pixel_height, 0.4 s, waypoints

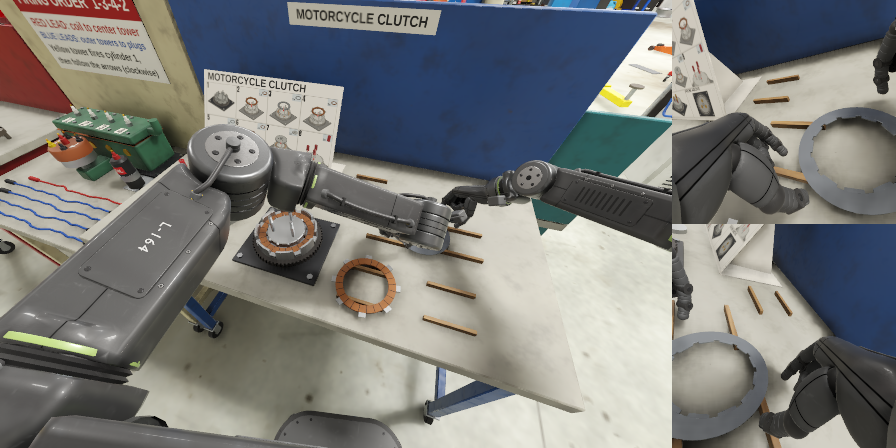R 290 468 440, -24 97 -11, -42 0 91, 27, tips 13 12 104, 12 67 105, 5 37 62, -8 34 55, -18 33 50. L 154 468 377, 24 97 10, 41 0 -91, 27, tips 13 -12 105, 13 -66 105, 5 -36 62, -8 -34 56, -18 -33 50. Base. Camera 510, 0 75 66, 100 0 0

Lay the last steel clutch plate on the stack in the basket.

R450226042500556500501t500500500i500500500m499500500r501500500l500499500 L400225042500555500499t501500500i500500500m500500500r500500499l500500500 B500500500
